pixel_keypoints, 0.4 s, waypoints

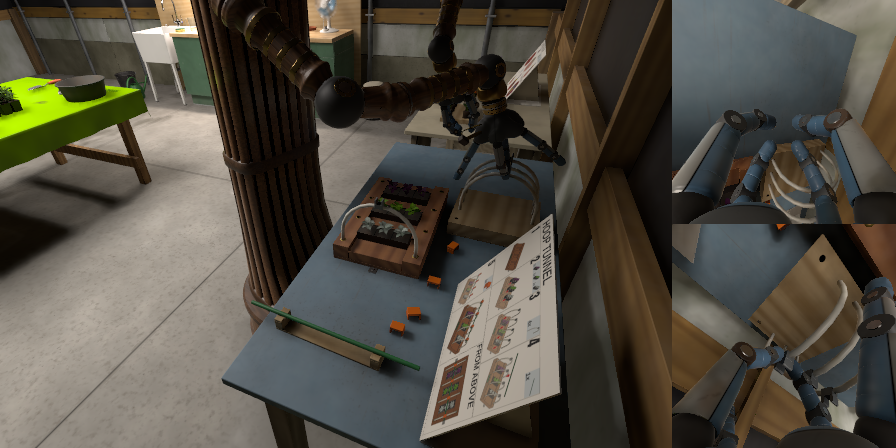R 483 -148 1049, 35 84 42, 43 -54 72, 9, tips 0 -13 177, 135 0 167, 0 15 178, -134 0 167. L 463 -347 1325, 43 78 45, 80 -57 21, 39, tips 0 30 179, 29 0 179, 0 -29 179, -29 0 179. Base. Camera 1510, -4 -81 -58

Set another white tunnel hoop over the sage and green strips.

R661333467667397471668393465t500521486i487500508m500468477r507500504 L617308500632349499622360501t500500501i500500500m500500500r500500500 B500500500
